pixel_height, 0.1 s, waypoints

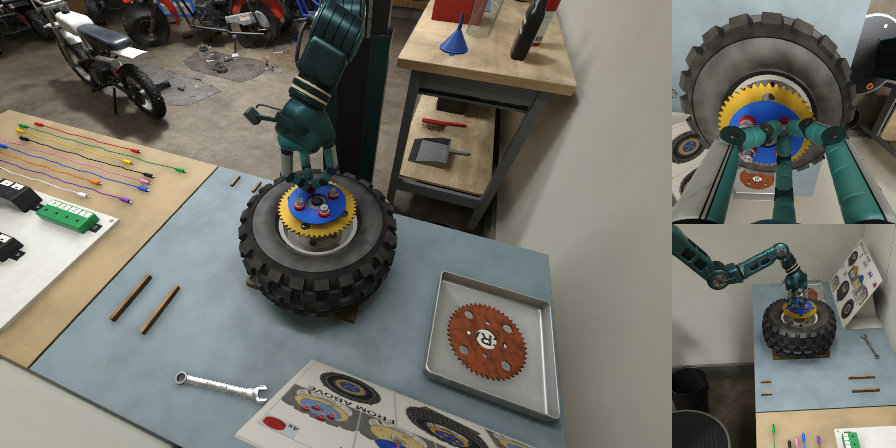R -46 395 434, 1 100 1, 72 -1 69, 7, tips 0 -11 152, 10 6 151, -11 6 151. Base. Camera 615, 1 77 64, 100 -1 0

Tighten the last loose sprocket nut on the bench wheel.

R309180221500602501498t500519490i478488485m522488485 B500500500
